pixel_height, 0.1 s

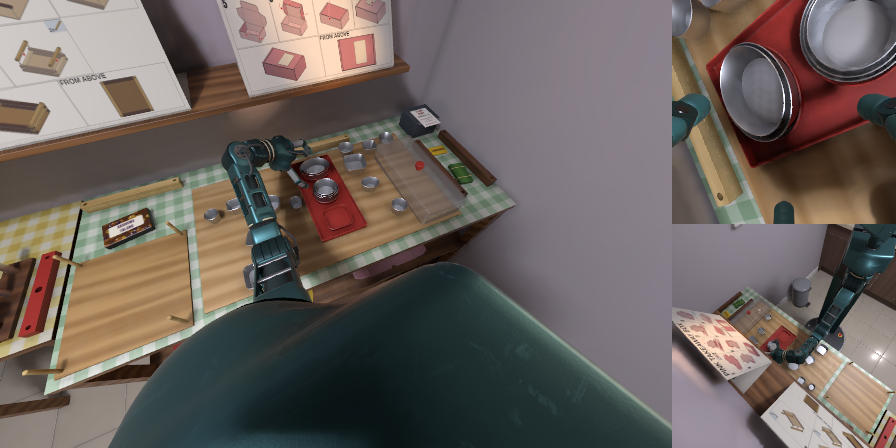R -130 556 561, 31 87 38, -56 50 -67, 121, tips 0 -69 153, 59 34 153, -59 34 153. Base. Head -42 59. Camera 651, 0 85 52, 100 0 0

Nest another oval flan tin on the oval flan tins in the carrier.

R285176091500488499501t500500500i500499500m500500500 B500500500
